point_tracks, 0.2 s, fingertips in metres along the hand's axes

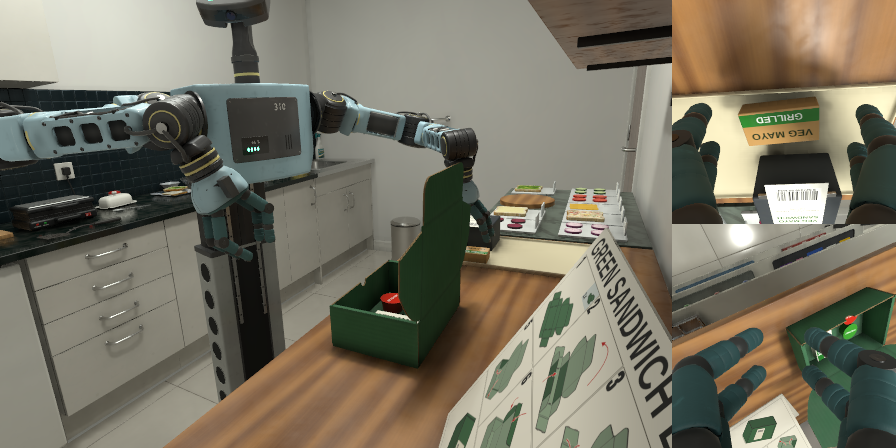R -139 32 680, 43 82 38, 65 -57 49, 32, tips 19 -24 131, 19 24 131, -19 24 131, -19 -24 131. L 314 19 1029, 15 92 36, -81 -10 58, 112, tips 19 66 131, 19 -66 131, -19 -66 131, -19 66 131. Base. Camera 1247, -6 -97 -25
0: (211.1, 180.0, 0.635)
1: (238.8, 252.1, 0.667)
2: (262.7, 233.2, 0.693)
3 thumb: (0.019, -0.024, 0.131)
4 index: (0.019, 0.024, 0.131)
5 middle: (-0.019, 0.024, 0.131)
6 ring: (-0.019, -0.024, 0.131)
10: (458.9, 184.7, 0.986)
11: (435.7, 227.9, 1.067)
12: (487.8, 233.5, 0.991)
13 thumb: (0.019, 0.066, 0.131)
14 index: (0.019, -0.066, 0.131)
15 middle: (-0.019, -0.066, 0.131)
16 ring: (-0.019, 0.066, 0.131)
base: (0.000, 0.000, 0.000)

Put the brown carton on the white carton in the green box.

0: (211.6, 179.9, 0.636)
1: (239.1, 251.9, 0.668)
2: (262.9, 233.2, 0.693)
4 index: (0.019, 0.024, 0.132)
10: (468.0, 183.1, 1.008)
11: (442.3, 226.2, 1.083)
12: (495.6, 230.2, 1.021)
13 thumb: (0.019, 0.065, 0.131)
